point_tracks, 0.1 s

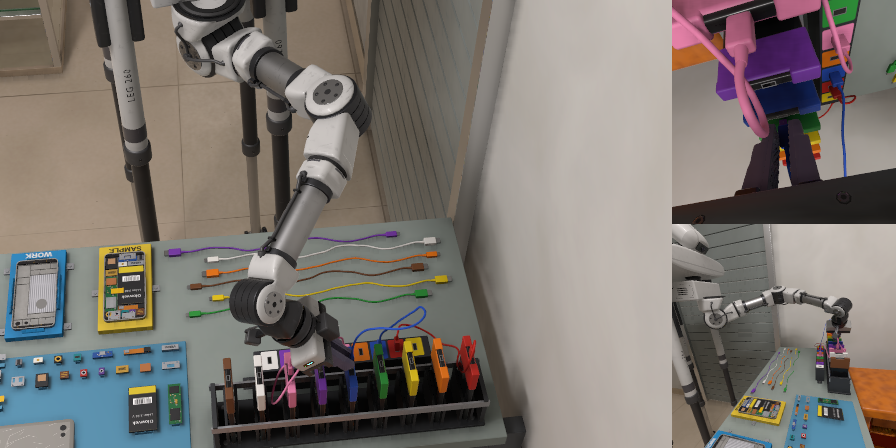R 14 216 1688, 58 45 68, -12 -78 62, 11. Base. Camera 1624, 3 -64 -77
0: (298.8, 328.4, 1.607)
1: (344.9, 365.3, 1.679)
2: (342.5, 349.0, 1.698)
base: (0.000, 0.000, 0.000)

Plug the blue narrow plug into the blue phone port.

0: (298.8, 329.8, 1.610)
1: (344.4, 363.8, 1.685)
2: (342.9, 353.2, 1.698)
